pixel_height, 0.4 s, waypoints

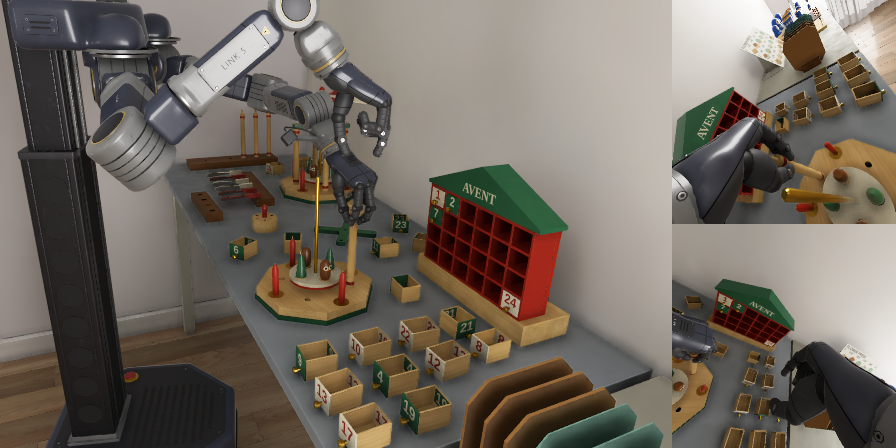R 49 196 831, 0 100 0, 99 0 17, 22, tips 15 21 124, 15 73 126, 7 43 74, -10 40 66, -21 39 59. L 45 382 1004, 5 100 -1, -74 4 67, 6, tips 15 -36 124, 23 -53 124, 6 -61 124, -10 -43 56, -22 -42 51. Base. Camera 568, 1 37 93, 100 -4 0

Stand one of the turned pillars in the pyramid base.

R361148372500500500501t500500500i501500499m500500500r500500500l500500500 L350222175500500501494t499484494i499504499m500514494r500500500l501501500 B500500500
